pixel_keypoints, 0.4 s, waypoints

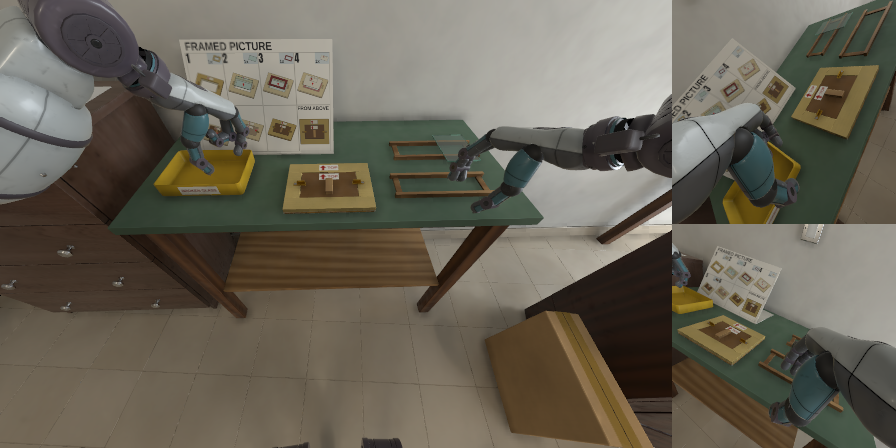R 265 -70 445, -30 56 77, -20 -83 52, 62, tips 22 18 153, 30 100 155, 6 101 154. L -244 -142 486, -13 66 74, -48 61 -63, 39, tips 22 -17 150, 22 -98 146, 8 -54 93. Base. Camera 415, 0 -64 -77

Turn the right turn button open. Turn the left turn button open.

R665367524623467523604419525t499498500i500499500m500499500 L381312528381406519407391523t498501496i500499500m500500500 B500500500
